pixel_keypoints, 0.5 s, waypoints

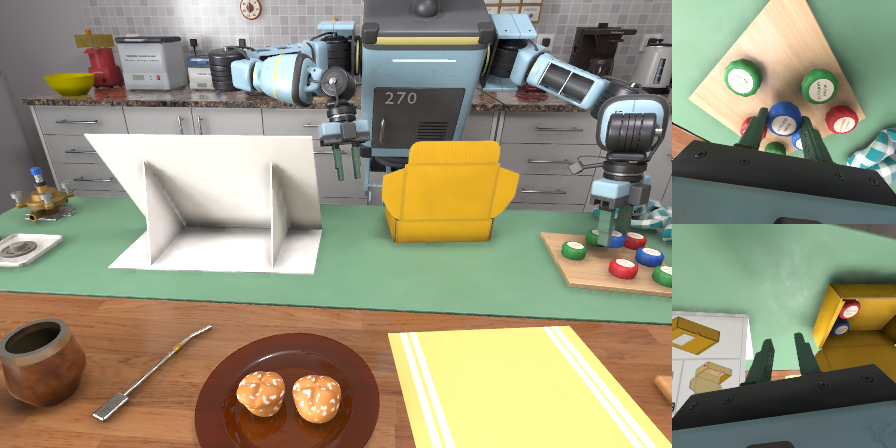R 31 -117 947, 12 99 8, 96 -14 25, 30. L 561 25 813, 7 94 32, 89 -20 40, 44. Base. Camera 442, 0 -90 -44

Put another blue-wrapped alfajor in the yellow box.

R506349500 L727382587730461576711467587 B500500500
